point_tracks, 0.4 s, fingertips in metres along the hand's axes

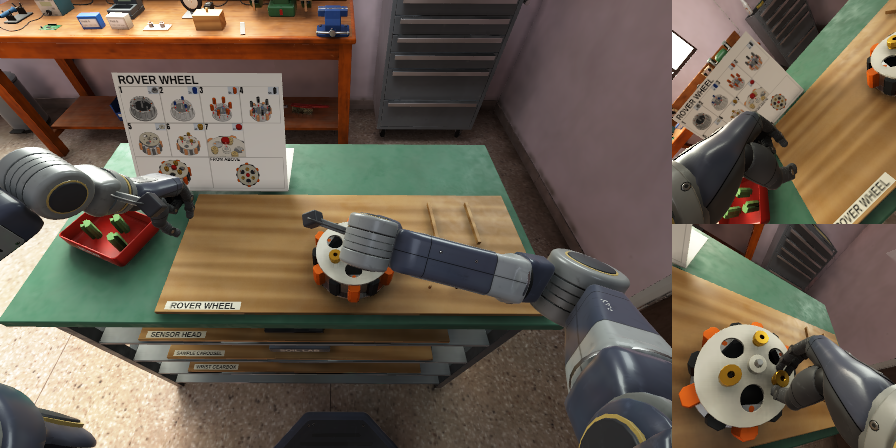R 76 63 638, -1 61 79, 42 -72 55, 22, tips 16 28 125, 23 64 125, 6 65 125, -10 43 56, -22 42 51. L -295 -4 591, 0 61 79, -26 76 -59, 17, tips 15 -25 124, 15 -69 126, 6 -43 74, -10 -40 66, -21 -39 59. Base. Head 0 52. Camera 637, 0 -61 -79
0: (378.5, 217.3, 0.543)
1: (367.9, 261.4, 0.626)
2: (375.1, 245.9, 0.649)
3 thumb: (0.016, 0.028, 0.125)
4 index: (0.023, 0.064, 0.125)
5 middle: (0.006, 0.065, 0.125)
6 ring: (-0.010, 0.043, 0.056)
7 little: (-0.022, 0.042, 0.051)
10: (151.8, 174.7, 0.496)
11: (175.6, 228.1, 0.580)
12: (186.3, 213.7, 0.602)
13 thumb: (0.015, -0.025, 0.124)
14 index: (0.015, -0.069, 0.126)
15 middle: (0.006, -0.043, 0.074)
16 ring: (-0.010, -0.040, 0.066)
17 little: (-0.021, -0.039, 0.059)
base: (0.000, 0.000, 0.000)
head: (0.002, 0.907)

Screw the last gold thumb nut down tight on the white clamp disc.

0: (379.4, 217.3, 0.543)
1: (378.4, 263.0, 0.624)
2: (366.8, 245.2, 0.651)
3 thumb: (0.016, 0.025, 0.124)
4 index: (0.024, 0.068, 0.125)
5 middle: (0.006, 0.068, 0.125)
6 ring: (-0.010, 0.043, 0.058)
7 little: (-0.021, 0.041, 0.051)
10: (152.3, 174.7, 0.495)
11: (175.9, 228.2, 0.579)
12: (186.7, 213.6, 0.601)
13 thumb: (0.014, -0.025, 0.124)
15 middle: (0.006, -0.043, 0.075)
16 ring: (-0.010, -0.041, 0.066)
17 little: (-0.021, -0.039, 0.060)
head: (0.003, 0.907)
